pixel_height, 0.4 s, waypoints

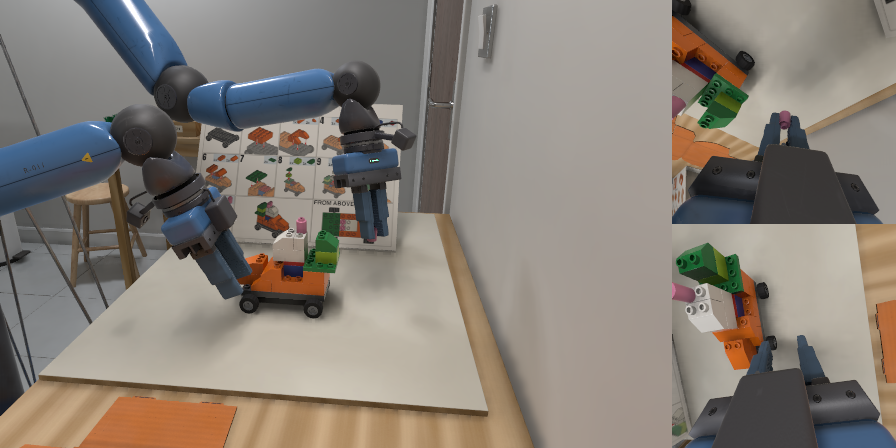R -137 313 596, 42 90 7, -10 12 -99, 38. L 64 279 702, 15 96 -25, 88 -1 48, 15. Base. Camera 396, 1 36 93, 100 -1 0

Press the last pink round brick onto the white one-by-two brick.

R234278083 L330196182501543502485 B500500500
